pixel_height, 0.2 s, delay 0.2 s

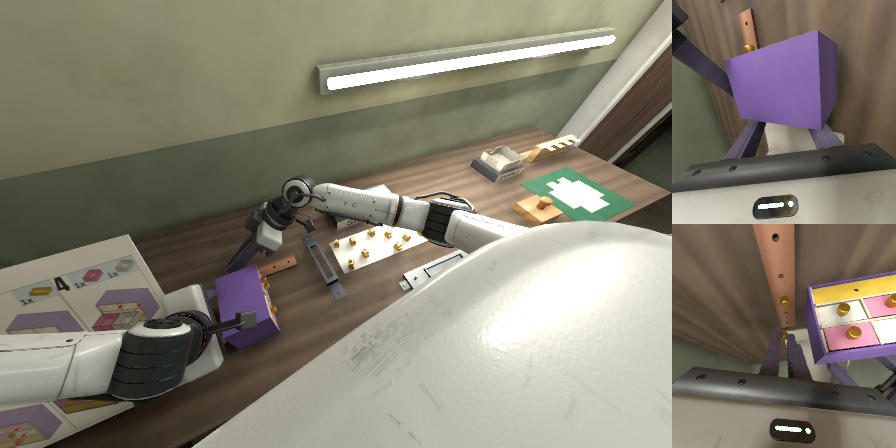R -251 490 282, -68 67 -30, 21 -21 -95, 12. L -250 495 171, -22 85 47, 37 52 -77, 70. Base. Camera 551, 0 76 65, 100 0 0

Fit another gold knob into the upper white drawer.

R253251069458543478488 L219311056 B500500500
